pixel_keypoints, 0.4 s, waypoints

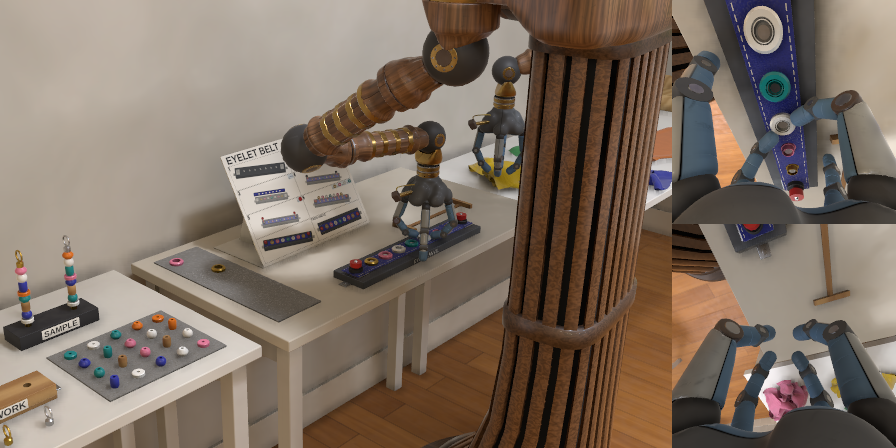R 471 -164 2533, -1 93 38, 25 -36 90, 42, tips 0 -31 179, 31 1 179, 0 31 179, -31 0 179. L 237 38 2347, -1 93 38, -99 -6 11, 30, tips 0 25 161, 116 0 177, 1 -24 161, -116 0 177. Base. Camera 942, 1 -93 -38

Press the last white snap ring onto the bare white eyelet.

R664355500660418502661411499t500501500i501500500m500500500r500500500 L589456500581518499593520500t500481487i500500500m499529479r500500500 B500500500
